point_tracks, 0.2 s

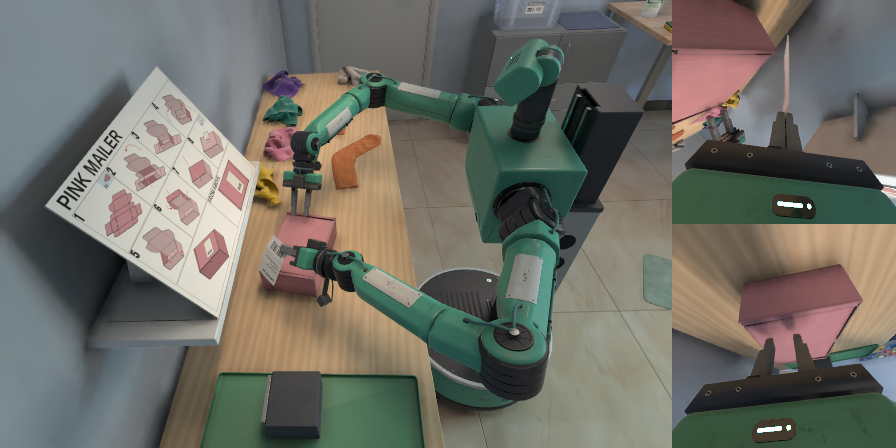R -112 -38 1224, -10 98 16, 97 13 -20, 28. L -128 64 1013, -77 -20 61, -60 -12 -79, 0. Base. Camera 1734, -5 -72 -70
0: (302.2, 171.8, 1.205)
1: (291.5, 209.7, 1.229)
2: (306.4, 211.7, 1.220)
10: (320.1, 260.1, 0.940)
11: (282.4, 247.9, 1.005)
12: (287.8, 248.5, 1.021)
base: (0.000, 0.000, 0.000)

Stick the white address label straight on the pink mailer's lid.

0: (302.2, 171.7, 1.205)
1: (291.6, 209.7, 1.229)
2: (306.4, 211.6, 1.220)
10: (316.1, 257.8, 0.945)
11: (283.9, 241.2, 1.021)
12: (289.7, 242.5, 1.035)
